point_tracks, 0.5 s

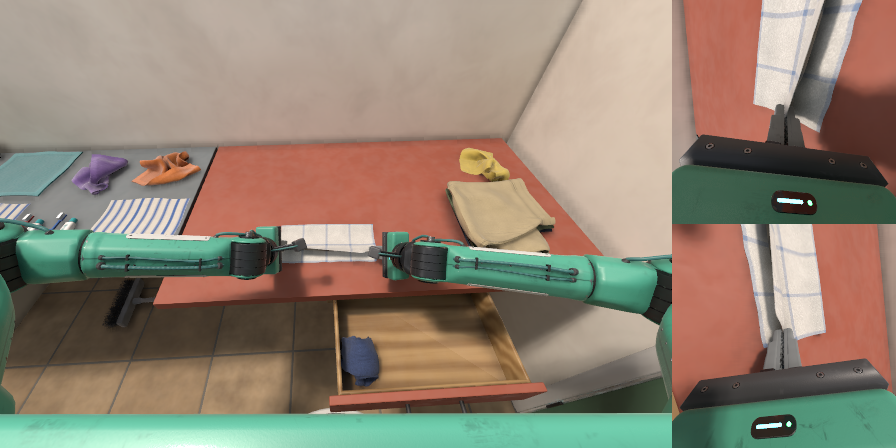R 104 74 738, -41 -1 91, -1 -100 -1, 2. L -147 58 744, 14 -3 99, 2 100 3, 2. Base. Head 0 48. Camera 1443, 0 -67 -75
0: (400.8, 255.2, 0.629)
1: (373.1, 254.1, 0.738)
2: (373.1, 246.0, 0.738)
10: (264.4, 249.9, 0.625)
11: (281.7, 248.1, 0.744)
12: (281.5, 240.2, 0.744)
base: (0.000, 0.000, 0.000)
head: (-0.001, 0.839)

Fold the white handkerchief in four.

0: (401.0, 254.8, 0.627)
1: (373.2, 256.9, 0.737)
2: (373.1, 242.2, 0.736)
10: (264.2, 249.3, 0.623)
11: (281.6, 249.7, 0.742)
12: (281.3, 237.7, 0.741)
head: (-0.003, 0.839)
